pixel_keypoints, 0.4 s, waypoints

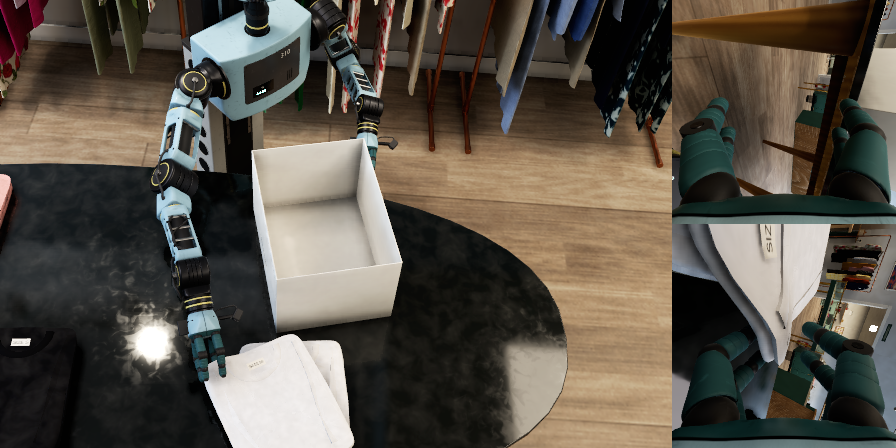R -265 319 1724, 22 96 -17, 27 -22 -94, 37, tips 19 -27 132, 19 27 131, -19 27 131, -19 -28 132. L 80 -128 2313, -8 97 -22, 3 -22 -98, 112, tips 18 66 131, 19 -66 131, -19 -66 131, -19 66 131. Camera 2424, 6 -61 -79

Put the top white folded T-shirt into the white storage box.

R374635504382717505386714502t500500500i500501500m500500500r500499499 L530373500528422500525441500t500500500i500500500
